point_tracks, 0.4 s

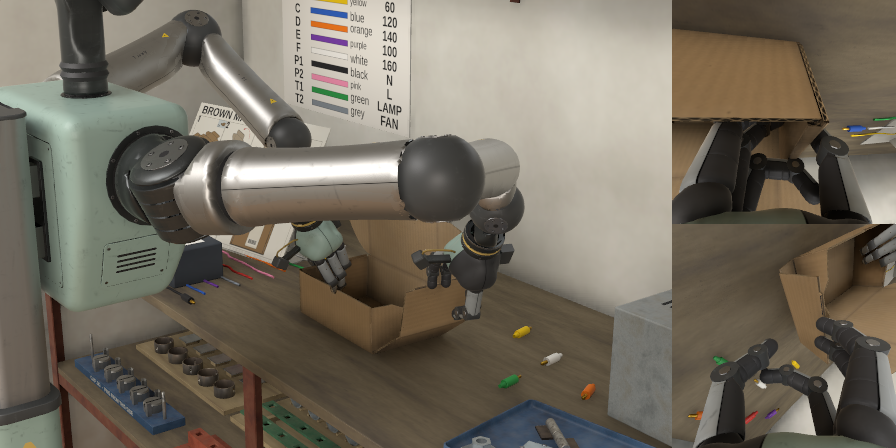R 185 121 1693, -16 63 76, -24 -78 58, 42, tips 0 -16 145, 23 44 147, 0 44 147, -23 -21 122. L -3 106 1999, 30 76 58, -59 -33 74, 5, tips 0 16 148, 23 -6 142, 0 -6 147, -23 25 82. Base. Camera 1591, -1 -96 -30
0: (474.5, 254.7, 1.601)
1: (460.8, 318.1, 1.674)
2: (448.5, 285.2, 1.711)
3: (0.000, -0.016, 0.145)
4: (0.023, 0.044, 0.147)
5: (0.000, 0.044, 0.147)
6: (-0.023, -0.021, 0.122)
10: (312.5, 231.7, 1.930)
11: (329.3, 278.6, 2.008)
12: (337.3, 283.5, 1.990)
13: (0.000, 0.016, 0.148)
14: (0.023, -0.006, 0.142)
15: (0.000, -0.006, 0.147)
16: (-0.023, 0.025, 0.082)
base: (0.000, 0.000, 0.000)

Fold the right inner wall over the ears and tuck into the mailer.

0: (468.9, 298.5, 1.622)
1: (451.4, 349.4, 1.710)
2: (441.1, 313.2, 1.738)
4: (0.023, 0.044, 0.146)
6: (-0.023, -0.023, 0.112)
10: (312.1, 237.3, 1.934)
11: (329.2, 285.2, 2.010)
12: (335.6, 289.2, 1.995)
13: (0.000, 0.003, 0.143)
14: (0.023, -0.003, 0.141)
15: (0.000, 0.001, 0.145)
16: (-0.023, 0.023, 0.093)
